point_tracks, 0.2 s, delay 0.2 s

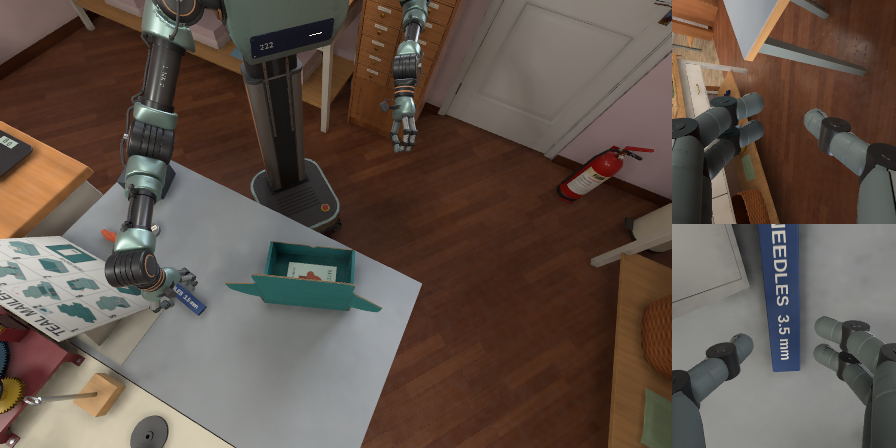R -427 190 827, -6 43 90, 58 -72 38, 46, tips 0 -32 145, 12 31 147, -12 31 147. L 208 -245 969, -2 98 19, -34 -19 92, 30, tips 0 24 146, 12 -23 147, -12 -23 147. Base. Camera 914, 7 -44 -90
0: (157.8, 281.7, 0.719)
1: (168.8, 302.8, 0.814)
2: (187.5, 283.4, 0.839)
3: (0.000, -0.032, 0.145)
4: (0.012, 0.031, 0.147)
5: (-0.012, 0.031, 0.147)
10: (402.5, 106.3, 0.946)
11: (396.0, 146.4, 0.992)
12: (404.4, 145.7, 0.946)
13: (0.000, 0.024, 0.146)
14: (0.012, -0.023, 0.147)
15: (-0.012, -0.023, 0.147)
base: (0.000, 0.000, 0.000)

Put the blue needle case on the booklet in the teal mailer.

0: (166.5, 286.4, 0.758)
1: (175.7, 306.5, 0.853)
2: (193.6, 287.7, 0.879)
4: (0.012, 0.032, 0.147)
5: (-0.012, 0.032, 0.147)
10: (402.5, 106.4, 0.946)
11: (396.1, 146.4, 0.992)
12: (404.5, 145.7, 0.946)
